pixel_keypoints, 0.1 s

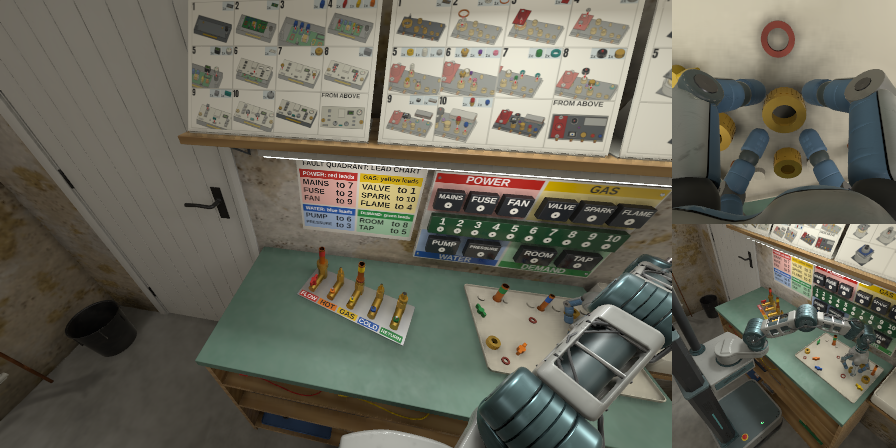R 752 324 730, 0 79 61, -29 -59 76, 52, tips 0 -36 157, 35 0 157, 0 36 157, -35 0 157. Base. Camera 735, 0 -79 -61

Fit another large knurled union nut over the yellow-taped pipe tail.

R769626508756677503728641512t500501499i500500500m500500500r500500500 B500500500
